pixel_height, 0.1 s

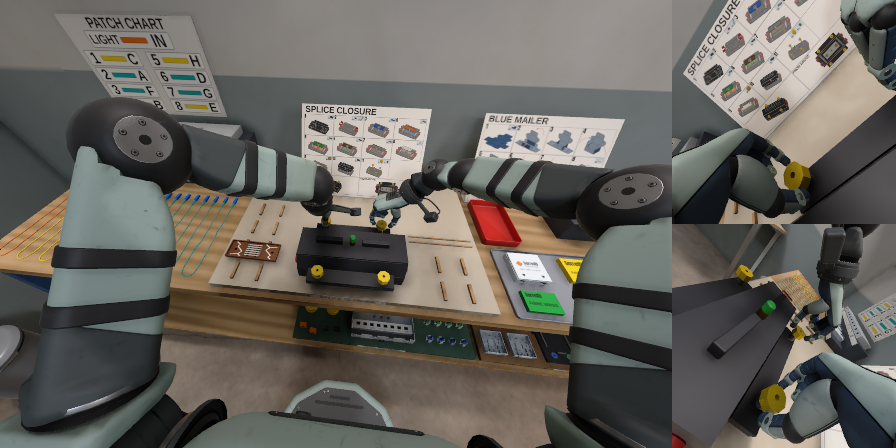R 131 480 420, 0 100 0, -97 0 23, 20, tips 13 17 104, 13 62 105, 6 36 62, -9 34 56. L -31 479 436, 0 100 0, 5 0 -100, 20, tips 12 -17 105, 13 -62 106, 5 -37 62, -8 -34 55. Base. Head 6 49. Camera 583, 0 75 66, 100 0 0

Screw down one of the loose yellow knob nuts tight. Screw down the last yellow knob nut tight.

R381222103500467500501t499501500m500501499r500500499 L325219102500457500499t500500500i500500500m500500500r500500500 B500500500
